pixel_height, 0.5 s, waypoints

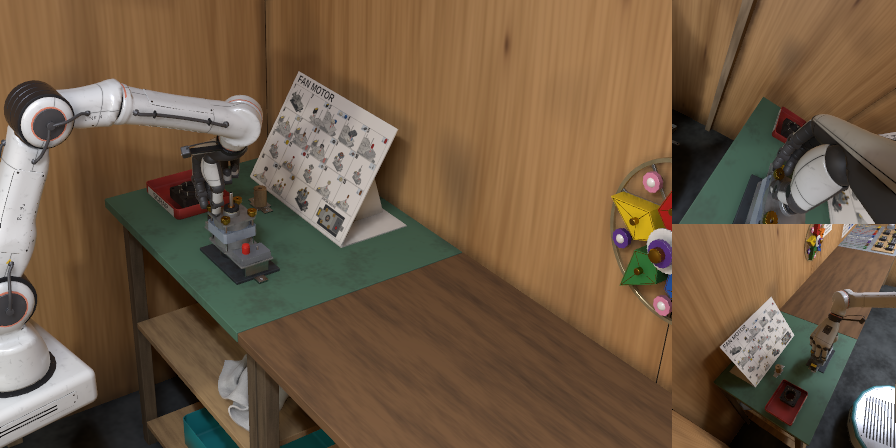R -258 1087 2005, -1 100 3, -44 -3 90, 18, tips 21 44 177, 34 83 178, 9 82 178, -14 57 94, -30 56 85. Camera 1217, 1 49 87, 100 -2 0

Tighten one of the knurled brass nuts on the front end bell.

R211202129500500500482t501512497i499494499m500497498r500501495l500501496
